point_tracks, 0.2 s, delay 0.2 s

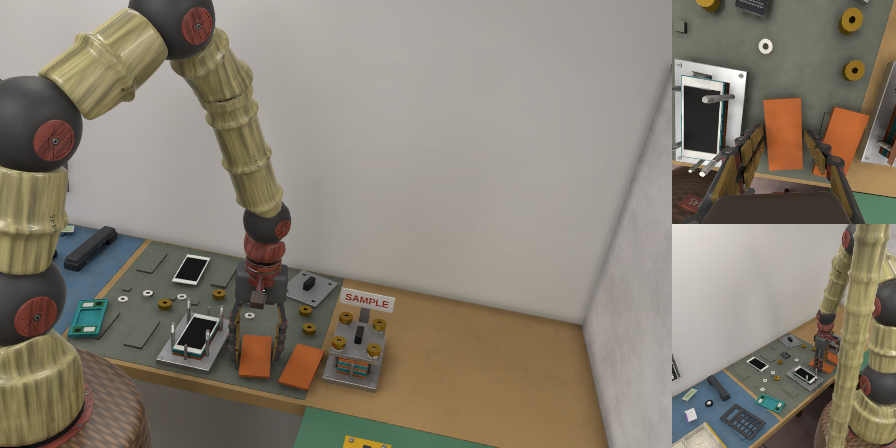R -151 237 1358, -12 88 46, 99 9 9, 65. Base. Camera 883, 12 -88 -47
0: (259.7, 295.1, 1.302)
1: (232.6, 345.9, 1.354)
2: (277.7, 349.2, 1.362)
base: (0.000, 0.000, 0.000)

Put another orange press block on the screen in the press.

0: (260.1, 294.9, 1.303)
1: (235.9, 346.0, 1.355)
2: (275.1, 348.9, 1.361)
